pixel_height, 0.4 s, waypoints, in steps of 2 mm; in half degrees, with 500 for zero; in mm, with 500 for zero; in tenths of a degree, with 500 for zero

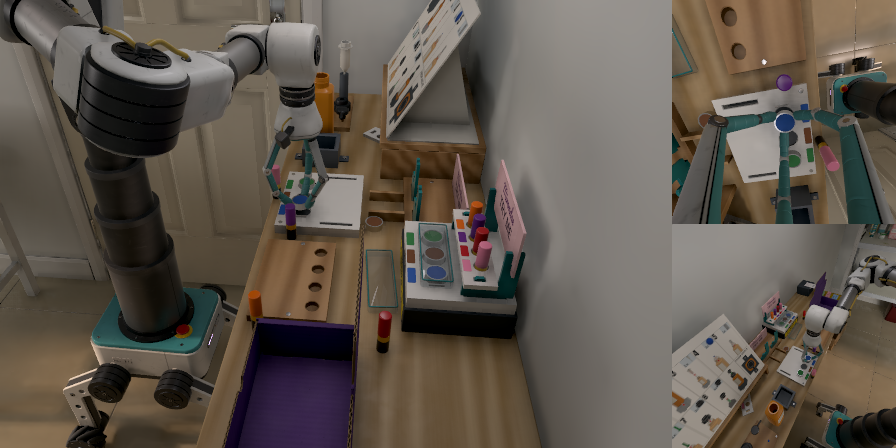R -61 598 860, 0 100 0, -71 0 71, 28, tips 0 -19 199, 19 11 199, -17 11 199. Base. Camera 1486, 1 61 79, 100 -1 0

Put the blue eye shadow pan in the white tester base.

R301202440500500500485t500514496i481488493m517490494 B500500500
